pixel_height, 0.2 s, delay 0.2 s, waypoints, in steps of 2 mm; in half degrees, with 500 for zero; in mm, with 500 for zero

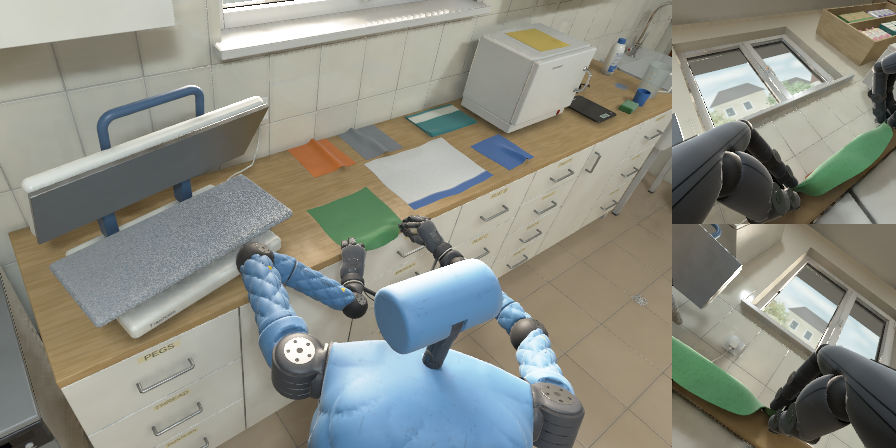R 325 1020 1141, -59 42 69, -28 -91 32, 0, tips 17 36 125, 24 53 125, 6 53 127, -13 48 121. L 156 1020 1024, -5 50 86, 4 87 -50, 0, tips 17 -34 124, 24 -51 125, 6 -51 124, -13 -48 121. Camera 1911, 7 67 74, 99 -10 0

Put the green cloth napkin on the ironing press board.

R403226446500500500499t506542478i498476488m500484491r499500500 L352247446499500500499t504466484i498522490m500509495r500500500
